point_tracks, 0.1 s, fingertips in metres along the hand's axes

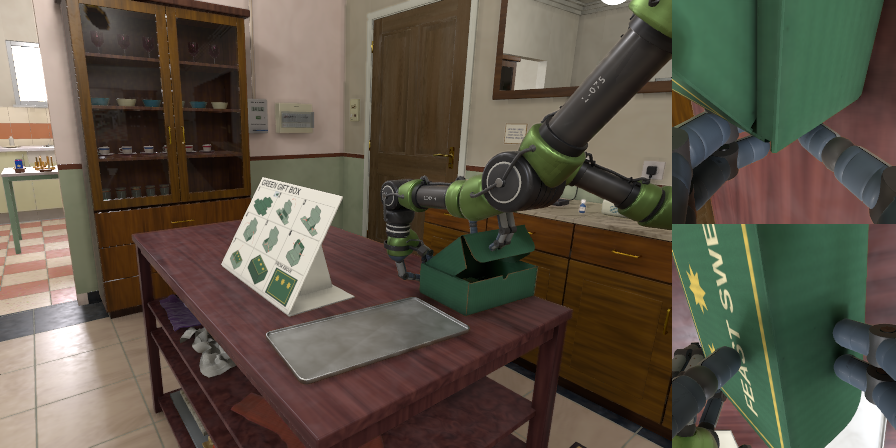R 359 32 997, -10 91 40, 46 40 -79, 54, tips 0 -34 145, 12 37 146, -12 37 146. L 229 128 1107, 54 67 51, -69 70 -19, 15, tips 0 17 145, 12 -15 146, -12 -15 146. Base. Camera 431, 1 -97 -24
0: (496.4, 189.2, 0.949)
1: (472.7, 230.0, 1.026)
2: (495.7, 242.9, 0.967)
3 thumb: (0.000, -0.034, 0.145)
4 index: (0.012, 0.037, 0.146)
5 middle: (-0.012, 0.037, 0.146)
10: (399.9, 241.6, 1.047)
11: (416.5, 275.4, 1.104)
12: (425.0, 265.9, 1.111)
13 thumb: (0.000, 0.017, 0.145)
14 index: (0.012, -0.015, 0.146)
15 middle: (-0.012, -0.015, 0.146)
base: (0.000, 0.000, 0.000)

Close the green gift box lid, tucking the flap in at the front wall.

0: (499.8, 193.1, 0.942)
1: (472.5, 230.1, 1.027)
2: (493.9, 245.7, 0.973)
4 index: (0.012, 0.035, 0.146)
5 middle: (-0.012, 0.035, 0.146)
10: (400.0, 241.7, 1.047)
11: (416.5, 275.5, 1.105)
12: (425.0, 266.1, 1.111)
14 index: (0.012, -0.016, 0.147)
15 middle: (-0.012, -0.015, 0.147)
